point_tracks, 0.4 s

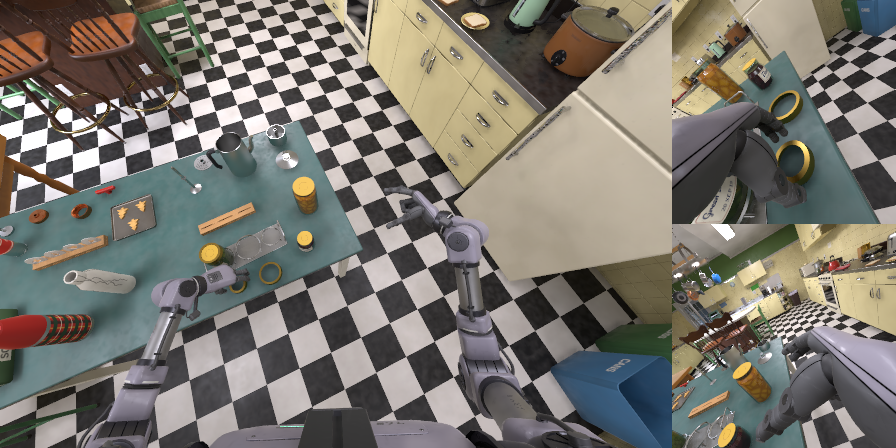R 162 -48 678, -88 14 46, 4 -93 37, 96, tips 15 -10 124, 26 104 125, 5 105 125, -11 40 66, -27 38 59. L -374 224 833, 0 37 93, -83 52 -21, 74, tips 15 -2 124, 25 -92 125, 5 -92 125, -11 -40 66, -27 -37 59. Base. Camera 888, 0 -37 -93
0: (431.2, 199.7, 0.623)
1: (389.5, 225.0, 0.657)
2: (387.7, 190.4, 0.699)
3: (0.015, -0.010, 0.124)
4: (0.026, 0.104, 0.125)
5: (0.005, 0.105, 0.125)
6: (-0.011, 0.040, 0.066)
7: (-0.027, 0.038, 0.059)
10: (219.1, 278.9, 0.722)
11: (222.8, 290.6, 0.824)
12: (246.2, 276.1, 0.843)
13: (0.015, -0.002, 0.124)
14: (0.025, -0.092, 0.125)
15: (0.005, -0.092, 0.125)
16: (-0.011, -0.040, 0.066)
17: (-0.027, -0.037, 0.059)
base: (0.000, 0.000, 0.000)

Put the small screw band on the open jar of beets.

0: (431.1, 199.6, 0.623)
1: (389.4, 225.0, 0.656)
2: (387.6, 190.3, 0.699)
3: (0.015, -0.010, 0.123)
5: (0.005, 0.104, 0.125)
6: (-0.012, 0.041, 0.066)
10: (221.1, 279.5, 0.735)
11: (224.3, 290.9, 0.837)
12: (247.3, 276.6, 0.856)
14: (0.025, -0.091, 0.125)
15: (0.005, -0.091, 0.125)
17: (-0.027, -0.037, 0.060)
